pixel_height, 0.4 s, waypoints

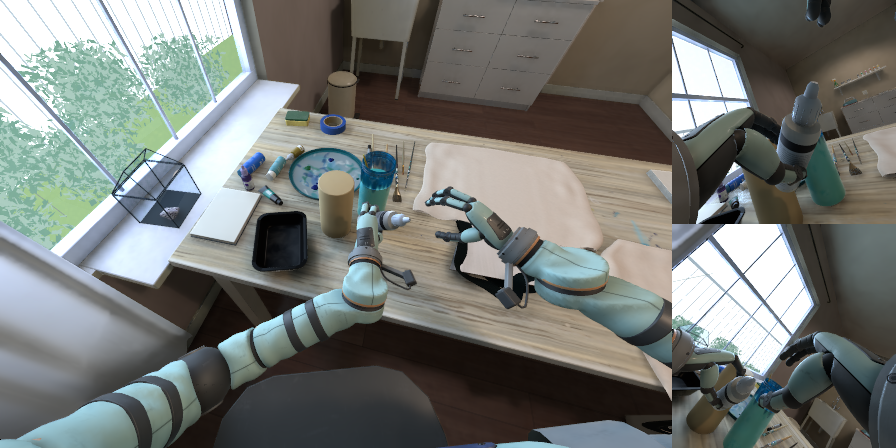R 189 374 296, -60 63 50, -35 -77 54, 54, tips 13 6 105, 18 73 106, 3 73 105. L 96 465 364, 34 59 73, 26 69 -68, 35, tips 13 -11 104, 17 -59 105, 3 -60 105. Camera 632, 0 80 60, 100 -1 0

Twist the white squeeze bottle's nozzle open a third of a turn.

R431218250506497496501t500500500i500500500m500500500 L379216174506500506485t501483497i500511497m500506498
